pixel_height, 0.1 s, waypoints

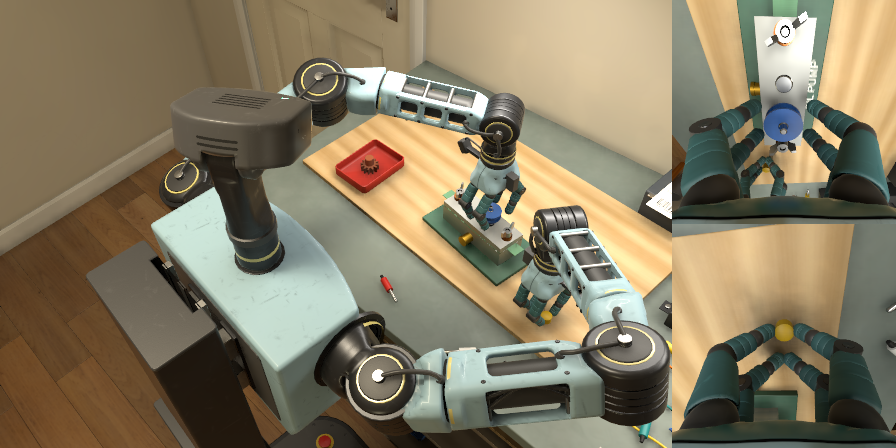R 280 1004 660, 0 100 0, -83 0 -56, 17, tips 19 -16 130, 19 17 131, -19 7 130, -19 -7 131. L 211 924 832, 0 100 0, 82 0 57, 46, tips 19 31 131, 19 -31 131, -19 -31 131, -19 31 131. Base. Camera 1033, -7 75 66, 100 9 0

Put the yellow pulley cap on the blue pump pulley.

R539307030500501501485t500502499i500496499m500497499r500503499 L490205122500500500501t500501500i500500500m500500500 B500500500
